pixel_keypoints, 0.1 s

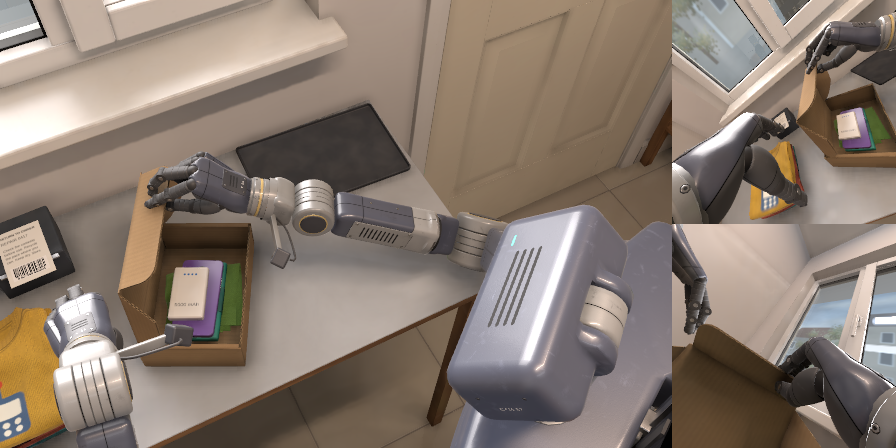R -268 -36 1099, -95 18 26, -32 -53 -78, 0, tips 14 39 124, 24 50 126, 2 51 124, -10 41 57, -21 41 52. L -306 152 984, -9 39 92, 46 83 -31, 96, tips 15 10 124, 21 -103 125, 4 -104 125, -13 -105 122, -28 -102 103. Base. Camera 1142, 0 -56 -83

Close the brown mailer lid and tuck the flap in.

R396452518326477513320466513t503525489i496485494m503489494r500500500l500501499 L251630501287726501256612501t500500500i500498500m500500500r500500500l499500500
